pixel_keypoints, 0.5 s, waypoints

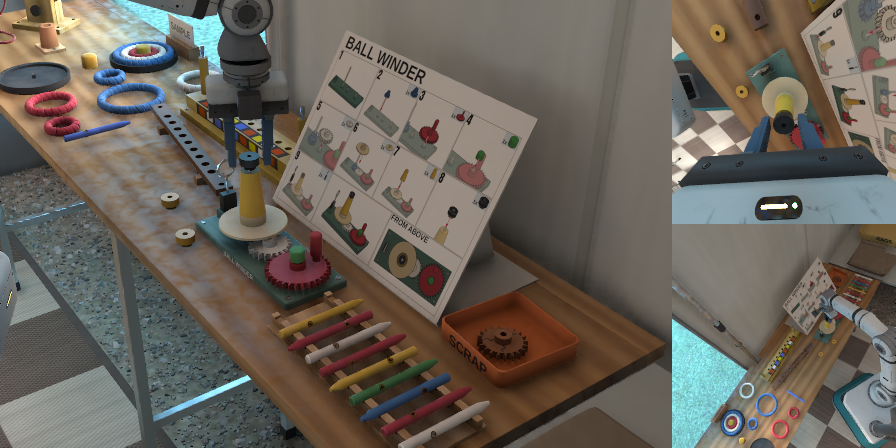R -125 -98 1320, -1 86 52, 98 -8 16, 39. Base. Camera 745, 0 -86 -51

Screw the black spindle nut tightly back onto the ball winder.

R410282500406411485420385515 B500500500
